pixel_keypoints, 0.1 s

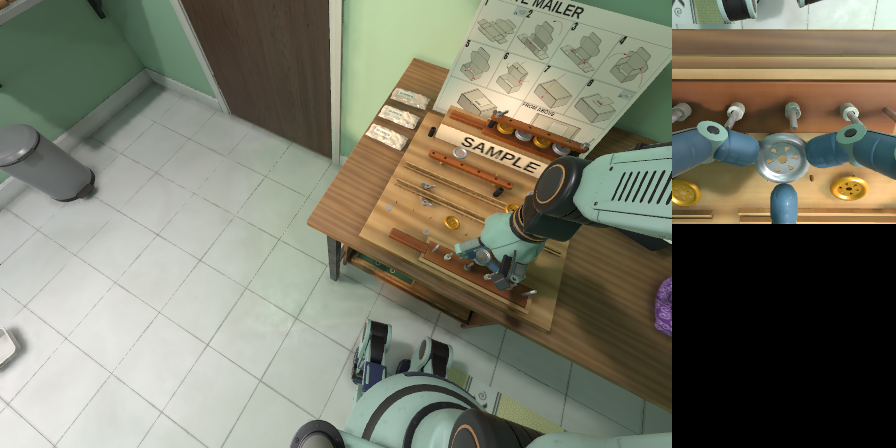R 296 65 557, 0 41 91, -52 -78 35, 33, tips 0 -26 132, 20 12 132, -20 12 132. Base. Camera 615, 0 -41 -91

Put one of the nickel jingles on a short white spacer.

R676513485647558493634535483t500502499i497498498m504497498 B500500500
